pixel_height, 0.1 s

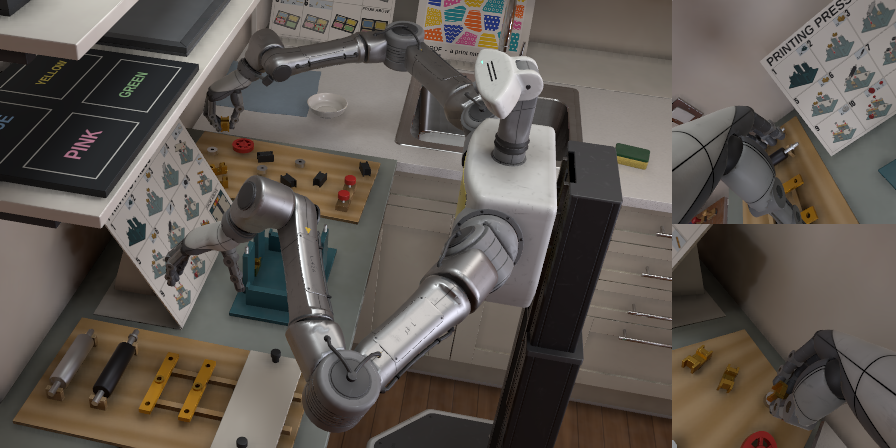R -222 1122 1901, 0 100 1, -99 0 -16, 15, tips 16 35 134, 25 67 136, 6 66 135, -11 65 132. L -175 1032 1192, 0 100 0, 98 0 -19, 104, tips 9 10 133, 25 -112 135, 6 -113 135, -11 -113 131. Base. Camera 1235, 4 60 80, 100 -6 0

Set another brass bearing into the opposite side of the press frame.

R232129126498470499485t502529489i497483494m500492496r499495498 L208277203500500500500 B500500500
